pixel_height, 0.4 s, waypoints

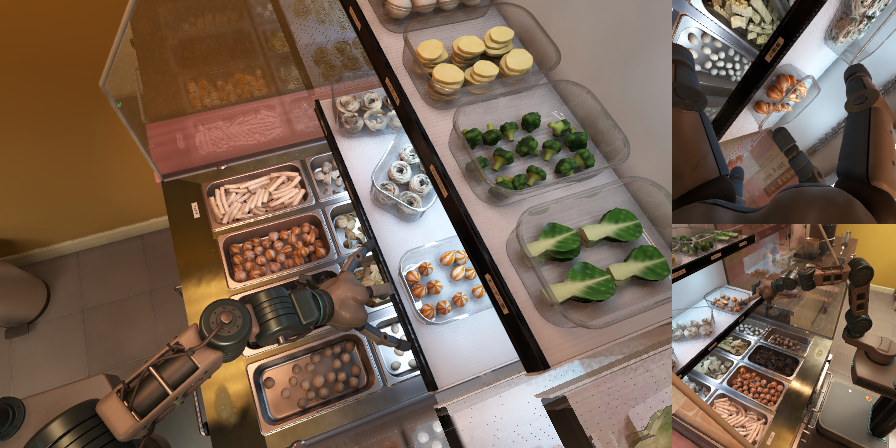R 154 759 203, 80 52 29, 52 -85 10, 101, tips 0 -126 136, 104 0 152, 0 -7 144, -104 0 152. Camera 879, 6 91 42, 100 -7 0

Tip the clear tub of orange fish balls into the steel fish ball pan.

R415284107495496491499t500500499i500500500m500499500r500500500
